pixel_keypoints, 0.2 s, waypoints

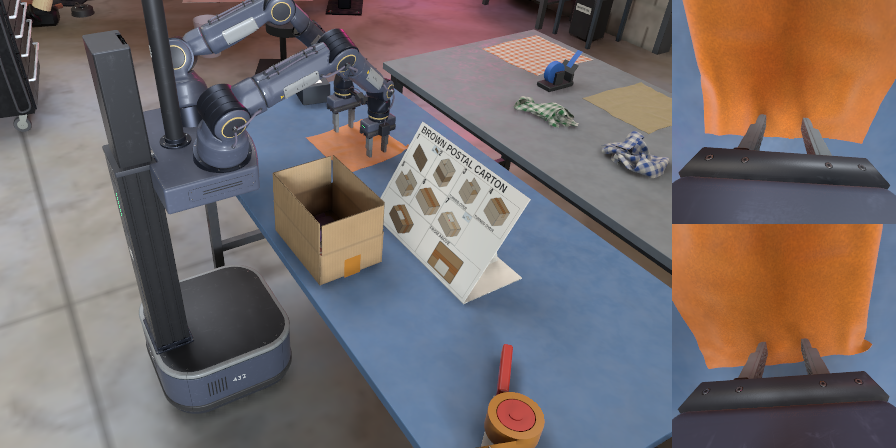R 134 -242 2051, 0 79 61, 84 -33 43, 48. L 27 -344 2180, 0 79 61, -84 33 -43, 50. Base. Camera 1083, 1 -79 -61

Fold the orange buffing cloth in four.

R541343502 L507308502 B500500500
